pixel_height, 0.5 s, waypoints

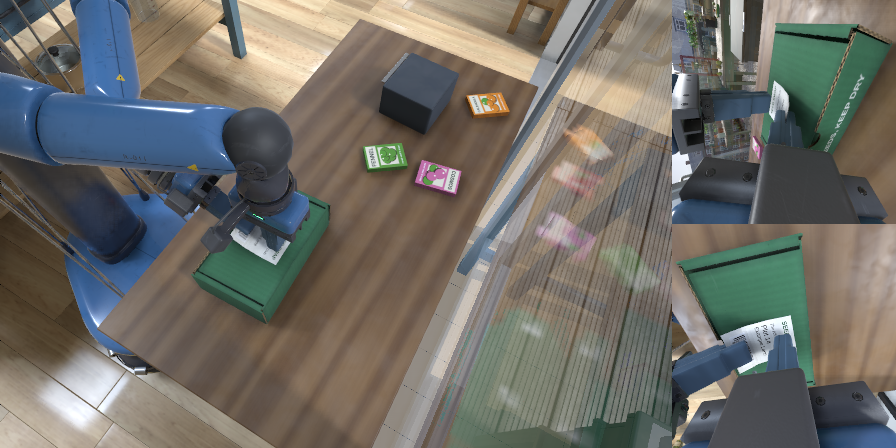R -76 580 291, -1 100 0, 88 1 -47, 0. L -127 586 320, 76 51 -41, -45 86 23, 0. Base. Camera 668, 2 88 48, 100 -3 0

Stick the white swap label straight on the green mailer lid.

R277242071500500500500 L244224081500500500499 B500500500
